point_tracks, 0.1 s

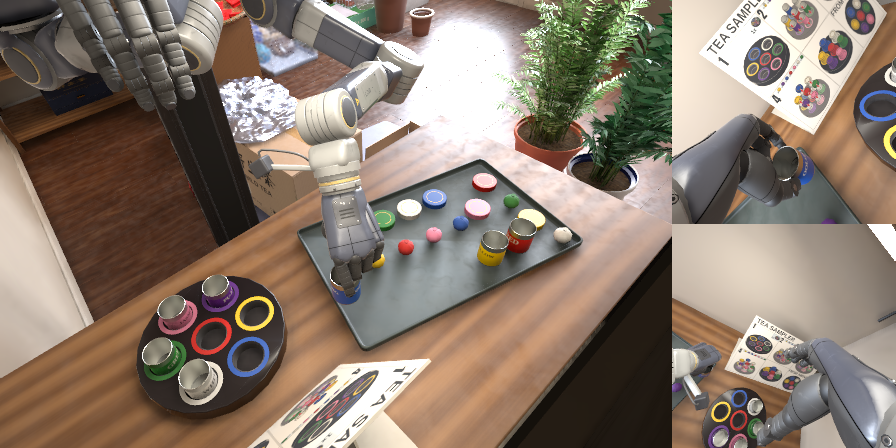R -162 -150 371, 7 68 73, 49 61 -62, 96, tips 15 -12 123, 21 106 124, 4 106 125, -13 107 122, -28 104 102. L 14 80 614, 8 70 71, -22 -68 69, 25, tips 15 -18 124, 15 -74 125, 7 -44 64, -10 -42 57, -22 -42 52. Base. Camera 624, -8 -68 -73
0: (95.7, -103.4, 0.284)
1: (148.5, 41.2, 0.407)
2: (176.6, 86.2, 0.335)
3: (0.015, -0.012, 0.123)
4: (0.021, 0.106, 0.124)
5: (0.004, 0.106, 0.125)
6: (-0.013, 0.107, 0.122)
7: (-0.028, 0.104, 0.102)
10: (338.6, 220.1, 0.528)
11: (340.7, 263.8, 0.629)
12: (347.8, 286.7, 0.598)
13: (0.015, -0.018, 0.124)
14: (0.015, -0.074, 0.125)
15: (0.007, -0.044, 0.064)
16: (-0.010, -0.042, 0.057)
17: (-0.022, -0.042, 0.052)
base: (0.000, 0.000, 0.000)

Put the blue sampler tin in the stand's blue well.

0: (95.4, -103.4, 0.284)
1: (148.5, 41.2, 0.407)
2: (176.6, 86.2, 0.335)
10: (304.2, 234.9, 0.514)
11: (313.2, 281.0, 0.610)
12: (315.7, 297.6, 0.589)
13: (0.016, -0.030, 0.122)
14: (0.016, -0.062, 0.123)
15: (0.007, -0.045, 0.063)
17: (-0.021, -0.042, 0.052)
